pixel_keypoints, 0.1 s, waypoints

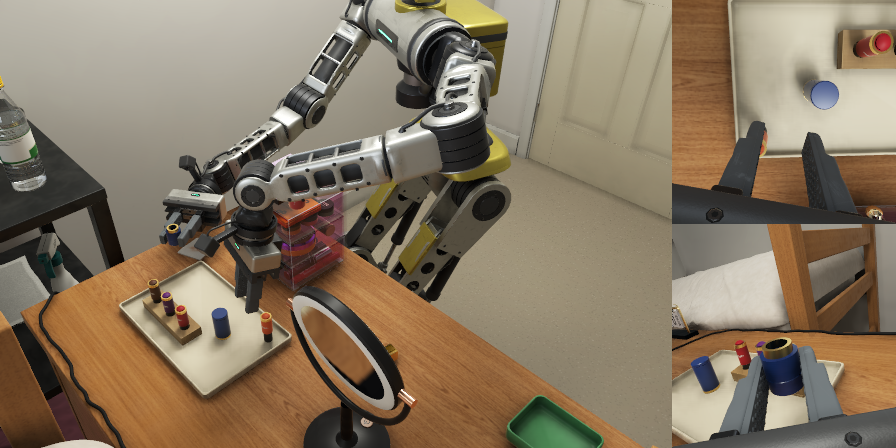R -300 25 1141, -23 59 -77, -97 -13 19, 25. L -145 120 1001, -15 84 52, -50 -52 70, 32. Base. Camera 794, -1 -80 -60

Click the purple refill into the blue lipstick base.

R364465500344520502333517498 L358503519351581516362605520 B500500500
